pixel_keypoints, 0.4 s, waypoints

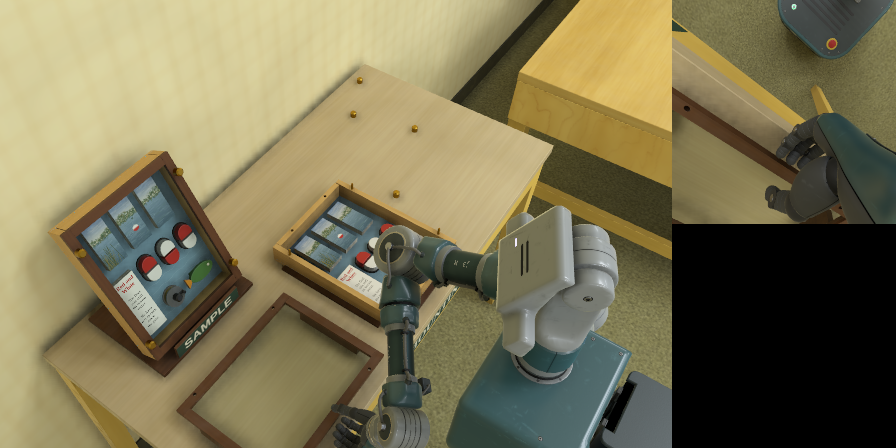R 11 386 1316, -75 -17 64, 31 76 57, 33, tips 15 23 124, 21 71 125, 4 71 125, -12 72 122, -27 74 109. Base. Camera 1326, 0 -63 -77

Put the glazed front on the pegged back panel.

R552823507500776505509802508t500500500i500500500m500499500l500500500 B500500500
